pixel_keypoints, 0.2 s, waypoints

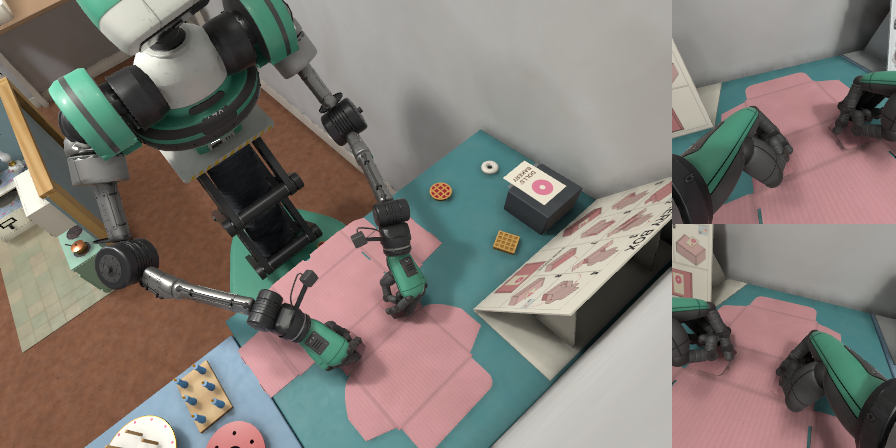R 44 250 886, 55 18 82, 60 59 -54, 0, tips 21 44 81, 17 48 125, 6 43 74, -10 40 66, -22 39 60. L 122 192 911, -23 78 58, -61 -58 54, 0, tips 21 -44 80, 18 -42 122, 6 -44 74, -10 -40 66, -22 -38 59. Camera 1633, -17 -55 -82

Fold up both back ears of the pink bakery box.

R490678509517668509523678509t500500500i497505501m500500501r500500500l500500500 L572574505550626505556635505t500501500i499498501m500500500r500500500l500500500
